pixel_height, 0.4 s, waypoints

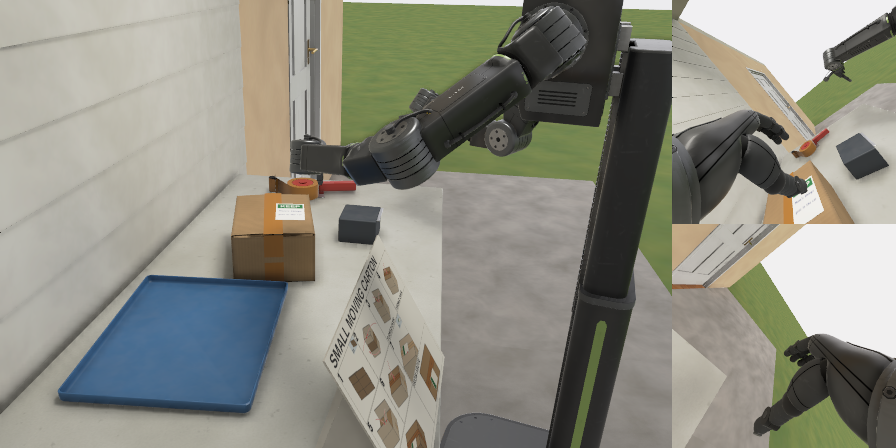R 326 491 1895, 32 89 31, 19 -38 90, 81, tips 13 -10 103, 18 89 104, 4 89 105, -11 90 102, -24 88 86. L -30 445 1365, 7 80 59, 0 59 -81, 56, tips 12 -4 105, 20 -72 106, 6 -74 105, -8 -34 56, -18 -33 50. Base. Camera 746, 1 40 92, 100 -1 0

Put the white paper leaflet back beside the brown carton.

R434131256501500501500t500500500m500500500r500501500l500501499 L285188292505444490481t500493500i500509500m500509500r499500500l500500499 B500500500
